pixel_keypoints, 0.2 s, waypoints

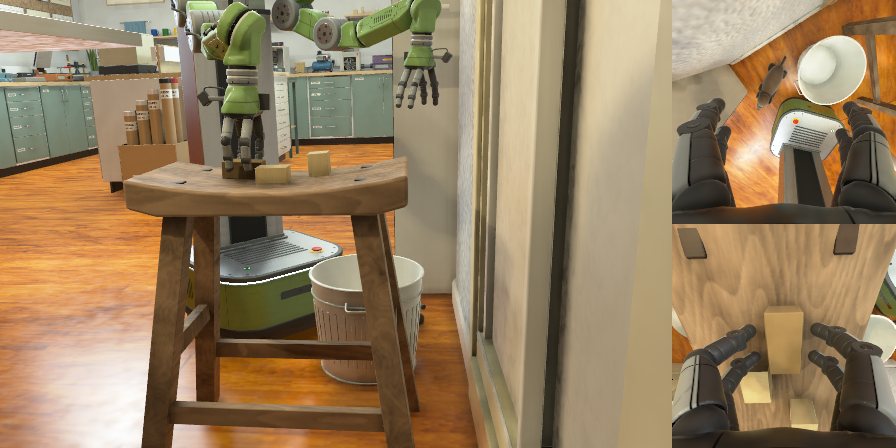R -182 -122 1132, -2 97 25, 12 -25 96, 60, tips 18 -38 147, 18 38 147, -18 38 147, -18 -38 147. L 229 -341 1596, -2 96 28, -59 22 -78, 126, tips 18 74 147, 18 -74 147, -18 -74 147, -18 74 147. Camera 778, -4 -97 -24

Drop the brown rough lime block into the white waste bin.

R407324503403419505413411500i500500500m500500500r500500500 L583251500
